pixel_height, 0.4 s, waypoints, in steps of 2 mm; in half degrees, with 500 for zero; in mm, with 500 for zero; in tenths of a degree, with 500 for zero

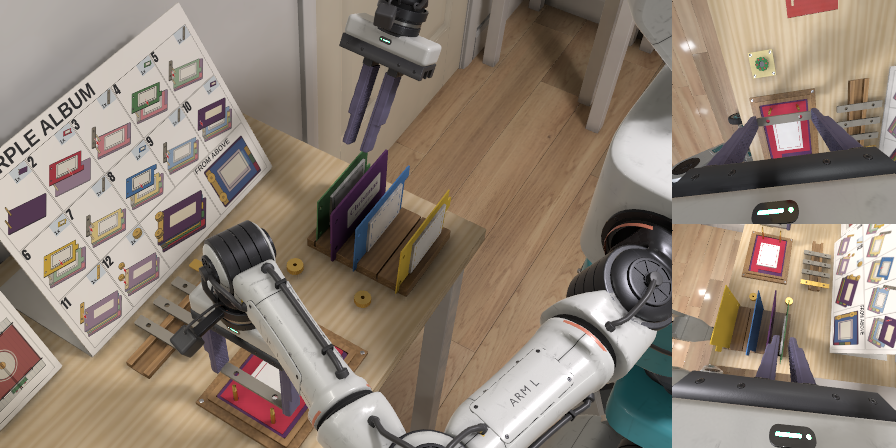R 36 953 938, -29 87 -41, -84 -2 54, 18. L -99 1019 579, 0 100 0, -84 0 55, 99. Base. Camera 1915, 0 77 63, 100 0 0

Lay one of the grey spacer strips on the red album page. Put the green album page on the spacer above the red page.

R358148470501500501500 L251390441500500500491 B500500500
